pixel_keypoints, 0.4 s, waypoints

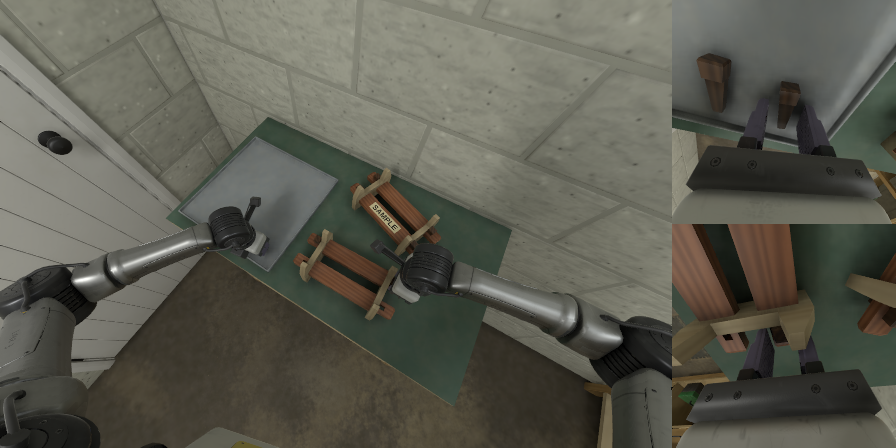R 160 150 629, -9 39 92, 51 -77 37, 30. L -228 63 726, 5 31 95, 92 35 -16, 38. Base. Head 15 64. Camera 703, 0 -44 -90

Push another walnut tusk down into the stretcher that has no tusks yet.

R581573500558601500567575500 L403514500423533504418529496 B500500500 E499500
